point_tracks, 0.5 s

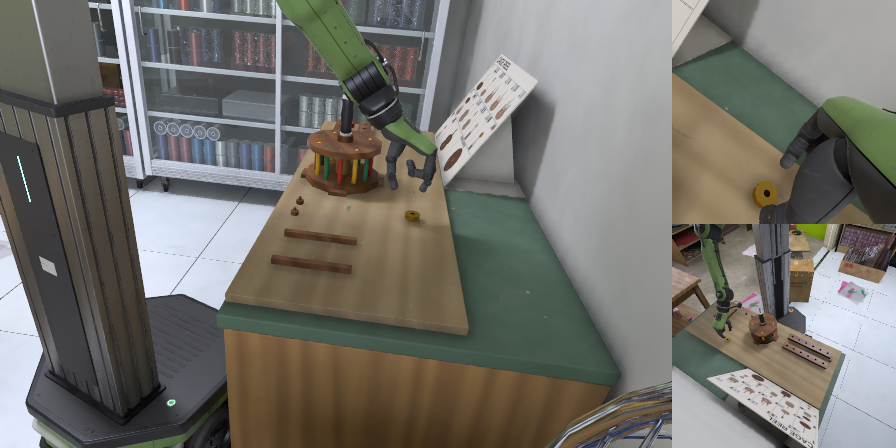R 142 -76 882, -5 88 48, 100 8 -3, 25, tips 15 18 125, 15 74 126, 7 43 75, -10 40 66. Base. Camera 1169, 7 -88 -48
0: (417.1, 122.2, 0.824)
1: (396.7, 182.4, 0.882)
2: (420.2, 184.2, 0.881)
3: (0.015, 0.018, 0.125)
4: (0.015, 0.074, 0.126)
5: (0.007, 0.043, 0.075)
6: (-0.010, 0.040, 0.066)
base: (0.000, 0.000, 0.000)

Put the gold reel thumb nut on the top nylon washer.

0: (422.3, 141.9, 0.826)
1: (401.4, 200.4, 0.885)
2: (424.8, 203.0, 0.881)
6: (-0.010, 0.040, 0.067)
